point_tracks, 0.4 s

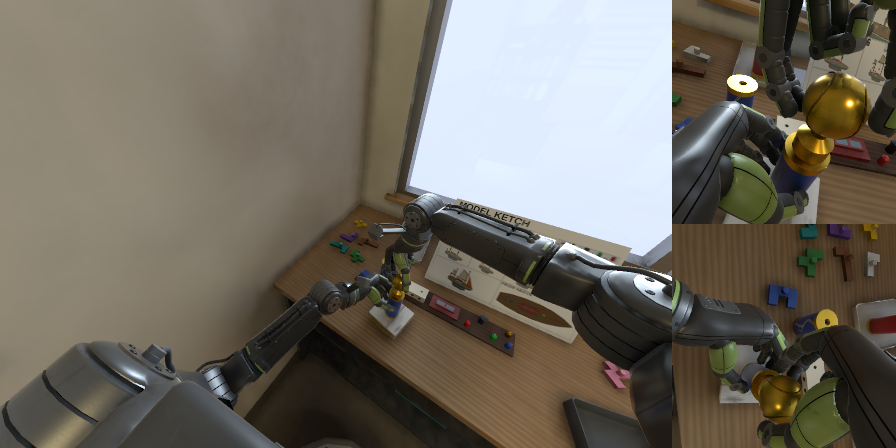R 166 152 596, 12 97 20, -21 -17 96, 49, tips 15 15 125, 24 79 125, 6 79 126, -10 40 66, -21 39 59. L 162 220 656, 77 60 23, -27 62 -74, 33, tips 16 -22 124, 22 -70 126, 5 -69 125, -12 -63 122, -27 -66 109. Base. Head 27 39. Camera 680, 0 -77 -64
0: (394.9, 236.8, 0.572)
1: (404.7, 286.3, 0.563)
2: (392.2, 275.3, 0.630)
3: (0.015, 0.015, 0.125)
4: (0.024, 0.079, 0.125)
5: (0.006, 0.079, 0.126)
6: (-0.010, 0.040, 0.066)
7: (-0.021, 0.039, 0.059)
10: (360.1, 276.3, 0.629)
11: (390.0, 307.0, 0.637)
12: (391.5, 291.2, 0.676)
13: (0.016, -0.022, 0.124)
14: (0.022, -0.070, 0.126)
15: (0.005, -0.069, 0.125)
16: (-0.012, -0.063, 0.122)
17: (-0.027, -0.066, 0.109)
base: (0.000, 0.000, 0.000)
head: (0.471, 0.687)

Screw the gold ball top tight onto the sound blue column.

0: (381.5, 246.3, 0.546)
1: (410.7, 280.8, 0.576)
2: (385.4, 280.9, 0.615)
6: (-0.010, 0.040, 0.065)
10: (360.2, 277.1, 0.630)
11: (390.2, 305.5, 0.643)
12: (391.3, 294.2, 0.671)
13: (0.017, -0.044, 0.119)
14: (0.020, -0.055, 0.122)
15: (0.005, -0.063, 0.123)
head: (0.468, 0.687)
